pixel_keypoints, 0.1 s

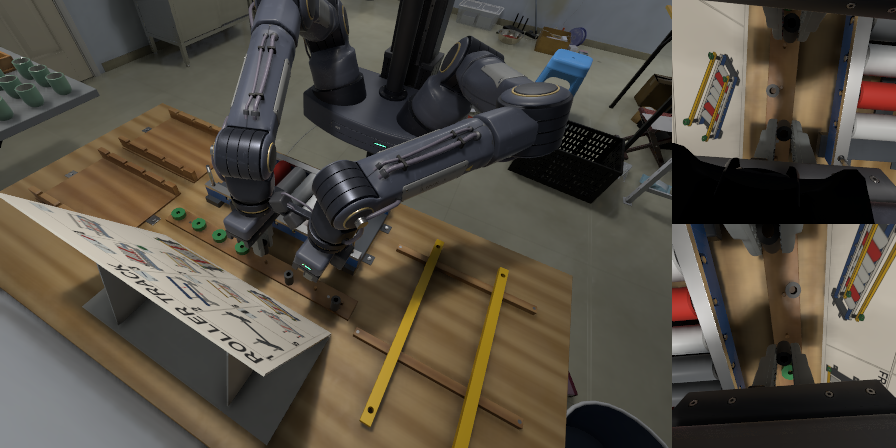R -144 42 610, -7 63 77, -48 66 -58, 16. L -42 84 576, -24 54 81, 48 -66 58, 17. Camera 1372, 7 -63 -77

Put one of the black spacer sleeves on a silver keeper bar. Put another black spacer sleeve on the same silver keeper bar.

R404431505417493497410502513 L512478465497529463492540479
